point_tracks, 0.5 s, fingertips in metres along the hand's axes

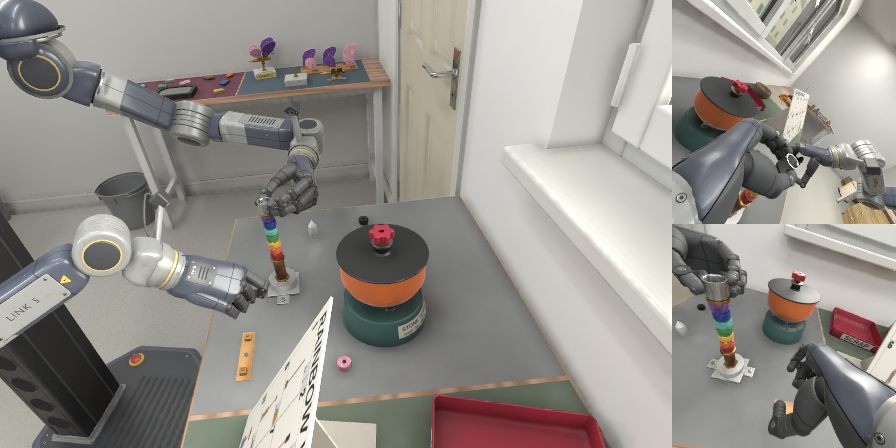R -166 124 694, 13 53 84, 99 0 -16, 29, tips 16 17 107, 16 78 108, 6 44 74, -10 40 66, -22 39 60. L -121 -37 728, -67 60 -43, -71 -36 60, 21, tips 15 -28 125, 24 -64 125, 6 -63 125, -10 -43 56, -22 -41 51. Base. Camera 585, -8 -81 -58
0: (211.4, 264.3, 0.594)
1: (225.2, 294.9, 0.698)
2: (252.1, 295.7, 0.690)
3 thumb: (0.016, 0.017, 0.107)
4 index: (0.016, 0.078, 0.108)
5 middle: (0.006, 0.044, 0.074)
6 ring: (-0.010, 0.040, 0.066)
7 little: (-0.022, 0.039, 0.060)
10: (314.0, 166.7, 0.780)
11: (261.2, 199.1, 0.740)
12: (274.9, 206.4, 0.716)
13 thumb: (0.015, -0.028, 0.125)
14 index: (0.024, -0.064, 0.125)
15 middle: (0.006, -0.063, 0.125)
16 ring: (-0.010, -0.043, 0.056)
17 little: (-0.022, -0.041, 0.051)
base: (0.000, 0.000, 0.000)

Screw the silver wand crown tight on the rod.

0: (211.3, 264.3, 0.594)
1: (225.2, 294.9, 0.698)
2: (252.0, 295.7, 0.690)
3 thumb: (0.015, 0.017, 0.107)
4 index: (0.017, 0.078, 0.108)
7 little: (-0.021, 0.039, 0.060)
10: (314.0, 166.7, 0.780)
11: (258.1, 197.3, 0.746)
12: (277.8, 208.0, 0.710)
13 thumb: (0.015, -0.019, 0.125)
14 index: (0.024, -0.074, 0.125)
15 middle: (0.006, -0.073, 0.125)
16 ring: (-0.010, -0.041, 0.058)
17 little: (-0.022, -0.040, 0.054)
